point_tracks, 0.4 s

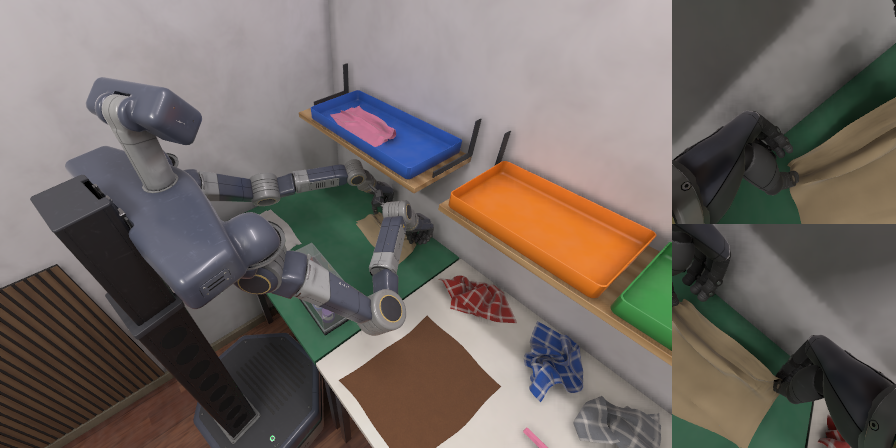R 266 48 1158, 8 70 71, 75 -51 42, 0, tips 14 35 125, 17 50 125, 4 47 125, -12 47 121, -27 49 109. L 181 -60 1300, 7 71 70, -86 40 -32, 26, tips 13 -14 124, 21 -54 125, 4 -55 125, -13 -55 122, -27 -57 110. Base. Camera 915, -6 -72 -69
0: (415.8, 211.5, 1.073)
1: (410.9, 238.6, 1.154)
2: (414.7, 235.5, 1.162)
3: (0.014, 0.035, 0.125)
4: (0.017, 0.050, 0.125)
5: (0.004, 0.047, 0.125)
6: (-0.012, 0.047, 0.121)
7: (-0.027, 0.049, 0.109)
10: (383.2, 182.4, 1.216)
11: (377.4, 209.6, 1.293)
12: (387.1, 205.1, 1.308)
13: (0.013, -0.014, 0.124)
14: (0.021, -0.054, 0.125)
15: (0.004, -0.055, 0.125)
16: (-0.013, -0.055, 0.122)
17: (-0.027, -0.057, 0.110)
base: (0.000, 0.000, 0.000)

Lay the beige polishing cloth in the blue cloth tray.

0: (415.8, 211.5, 1.073)
1: (410.8, 238.6, 1.154)
2: (414.8, 235.5, 1.162)
3: (0.018, 0.059, 0.117)
4: (0.020, 0.037, 0.121)
5: (0.005, 0.042, 0.123)
10: (383.1, 184.3, 1.222)
11: (377.2, 211.3, 1.298)
12: (387.0, 206.6, 1.313)
13: (0.013, -0.013, 0.124)
